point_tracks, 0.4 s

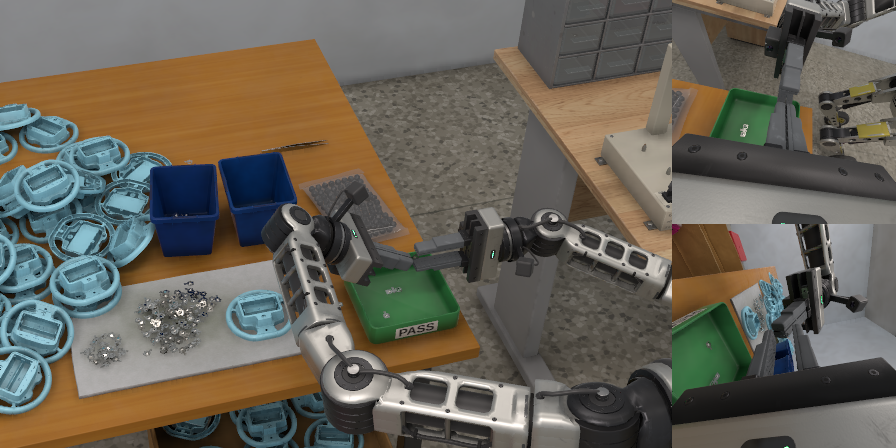R 132 49 1712, -95 17 -24, 4 -75 -66, 23. L 101 56 1706, 81 22 54, 30 64 -71, 1. Camera 1304, 3 -75 -66
0: (493.7, 241.4, 1.741)
1: (420.3, 265.4, 1.726)
2: (422.7, 245.0, 1.698)
10: (337.5, 242.9, 1.640)
11: (403.4, 264.3, 1.698)
12: (398.8, 255.3, 1.713)

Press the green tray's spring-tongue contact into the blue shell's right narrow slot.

0: (511.2, 237.8, 1.748)
1: (438.7, 262.7, 1.732)
2: (440.4, 241.0, 1.706)
10: (320.1, 242.6, 1.635)
11: (385.3, 267.0, 1.694)
12: (381.6, 257.8, 1.708)
